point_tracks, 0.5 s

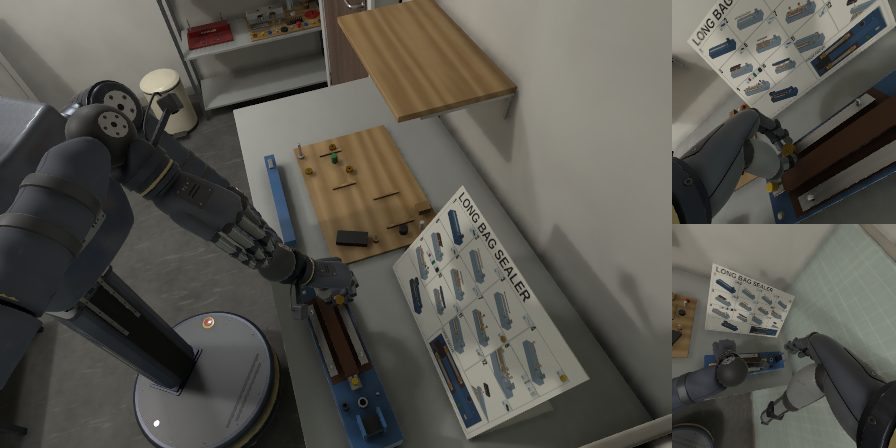R -153 22 614, 8 59 80, 95 20 -24, 96, tips 15 -12 123, 21 106 124, 4 106 125, -13 107 122, -28 104 102. L 7 169 924, 8 59 80, -95 28 -11, 13, tips 18 -32 124, 23 -62 126, 5 -59 124, -10 -42 56, -22 -42 51. Camera 931, -8 -59 -80
0: (207.4, 184.5, 0.518)
1: (200.2, 230.0, 0.628)
2: (268.8, 245.7, 0.600)
3: (0.015, -0.012, 0.123)
4: (0.021, 0.106, 0.124)
5: (0.004, 0.106, 0.125)
6: (-0.013, 0.107, 0.122)
7: (-0.028, 0.104, 0.102)
10: (333.7, 271.4, 0.828)
11: (331.1, 299.7, 0.922)
12: (345.0, 295.3, 0.926)
13: (0.018, -0.032, 0.124)
14: (0.023, -0.062, 0.126)
15: (0.005, -0.059, 0.124)
16: (-0.010, -0.042, 0.056)
17: (-0.022, -0.042, 0.051)

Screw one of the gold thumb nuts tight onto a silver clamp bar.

0: (207.6, 184.6, 0.518)
1: (200.3, 230.1, 0.628)
2: (269.0, 245.9, 0.600)
10: (334.0, 270.9, 0.828)
11: (334.1, 297.1, 0.925)
12: (342.8, 297.3, 0.923)
13: (0.015, -0.061, 0.112)
14: (0.021, -0.044, 0.119)
15: (0.005, -0.049, 0.119)
16: (-0.010, -0.043, 0.056)
17: (-0.021, -0.042, 0.051)
